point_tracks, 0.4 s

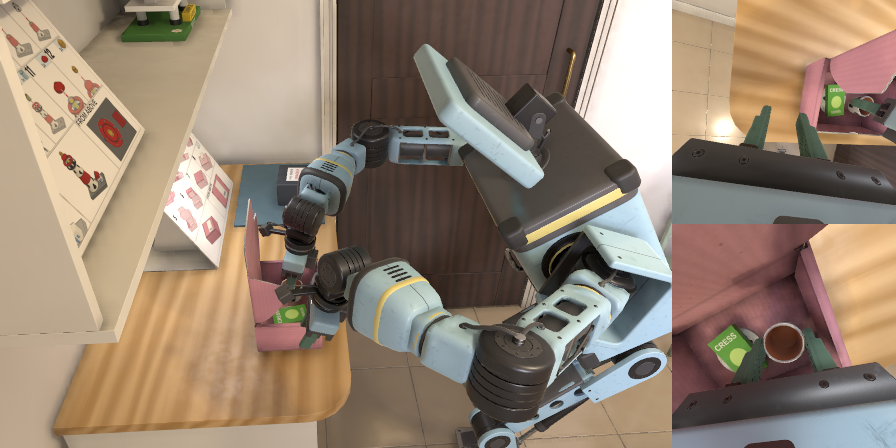R -105 146 1294, -18 78 60, 15 -58 80, 51. L -56 208 1046, -34 64 69, 1 -73 68, 35. Base. Camera 915, 0 -81 -58
0: (297.8, 246.0, 1.223)
1: (287.7, 294.6, 1.266)
2: (294.0, 274.6, 1.323)
10: (326.5, 297.5, 0.963)
11: (306.2, 319.4, 1.064)
12: (305.0, 344.3, 1.027)
base: (0.000, 0.000, 0.000)

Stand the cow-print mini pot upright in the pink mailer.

0: (298.0, 247.8, 1.226)
1: (287.9, 295.8, 1.270)
2: (294.0, 276.5, 1.325)
10: (326.6, 297.4, 0.963)
11: (306.4, 319.3, 1.064)
12: (305.1, 344.2, 1.027)
